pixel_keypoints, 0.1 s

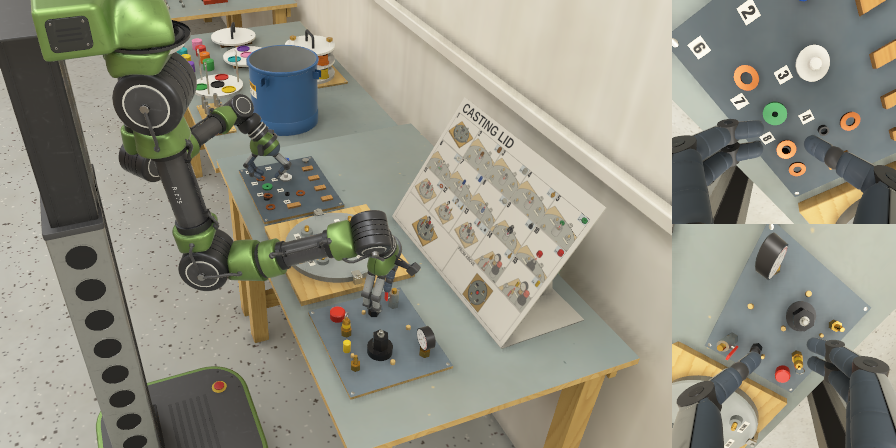R 101 160 1487, -1 80 60, -48 52 -70, 50, tips 0 -34 145, 12 33 147, -12 33 147. L -205 -141 2036, 5 81 59, 97 11 -23, 38, tips 0 28 129, 12 -27 130, -12 -27 130. Base. Camera 1987, 1 -80 -60

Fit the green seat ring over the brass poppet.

R546543500551590502536620498t500500500i500500499m500500499 L426384510437434511423433509t500500500i500500500m500500500 B500500500
